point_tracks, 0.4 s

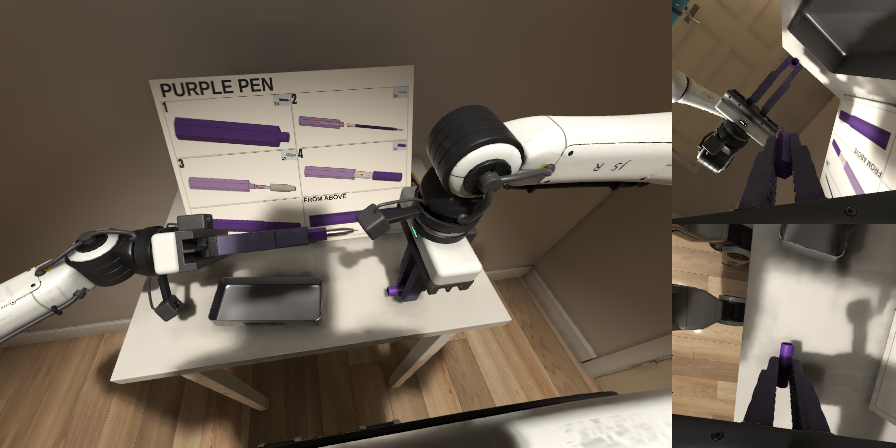R 116 103 427, 0 64 77, -14 -76 63, 15. L -51 17 378, 99 -10 9, -9 -1 100, 15. Base. Head -8 50. Camera 433, 0 -64 -77
0: (426.6, 243.9, 0.335)
1: (410.2, 296.6, 0.416)
2: (403.5, 277.0, 0.438)
10: (212.7, 244.6, 0.367)
11: (299.8, 234.6, 0.395)
12: (298.8, 235.9, 0.360)
base: (0.000, 0.000, 0.000)
head: (-0.139, 0.874)

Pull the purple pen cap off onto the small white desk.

0: (423.6, 256.7, 0.352)
1: (409.9, 309.4, 0.429)
2: (400.8, 281.7, 0.460)
10: (213.4, 245.3, 0.367)
11: (299.4, 229.5, 0.390)
12: (300.0, 242.0, 0.367)
